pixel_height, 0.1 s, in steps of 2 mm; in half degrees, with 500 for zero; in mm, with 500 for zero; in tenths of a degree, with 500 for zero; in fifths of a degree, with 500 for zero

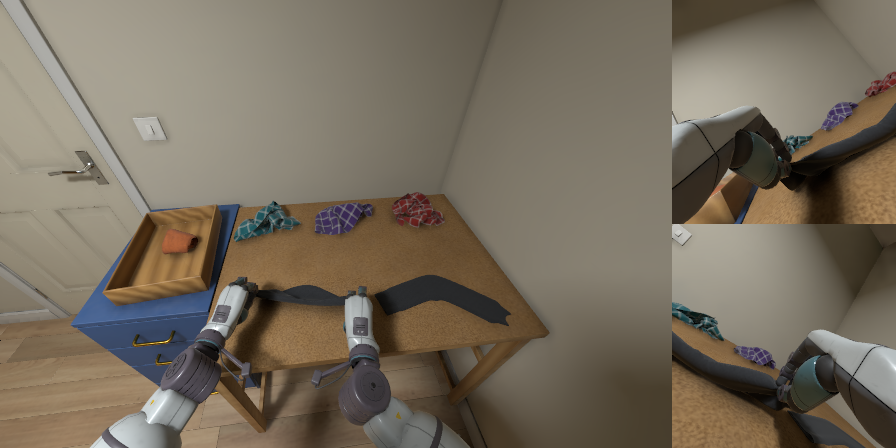R 56 644 389, 7 70 71, 6 -71 70, 0, tips 21 53 151, 29 69 154, 6 66 152. L -249 644 419, 6 70 72, -8 72 -69, 0, tips 21 -53 151, 29 -69 154, 6 -65 153. Base. Head -6 41. Camera 1505, 0 66 75, 100 0 0

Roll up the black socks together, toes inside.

R355303431t503519492i500485494m500496498 L249294431t503482492i500515494m500503498 B500500500
